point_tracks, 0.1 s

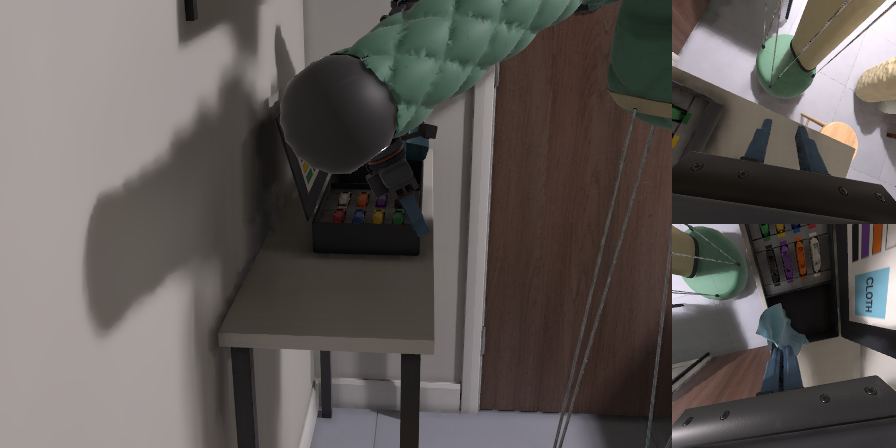R 148 -313 1716, 1 93 36, -99 -3 11, 2. L 139 1 1370, 44 86 28, 10 26 -96, 34. Base. Camera 593, -2 -93 -35
0: (406.6, 15.5, 1.673)
1: (411.0, 74.1, 1.714)
2: (400.3, 74.0, 1.717)
10: (387.6, 160.8, 1.337)
11: (420.9, 227.7, 1.344)
12: (414.7, 219.3, 1.396)
base: (0.000, 0.000, 0.000)

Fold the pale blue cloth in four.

0: (406.7, 15.9, 1.672)
1: (410.7, 74.5, 1.714)
2: (400.9, 74.4, 1.716)
10: (387.5, 160.9, 1.337)
11: (420.8, 227.8, 1.344)
12: (414.6, 219.4, 1.396)
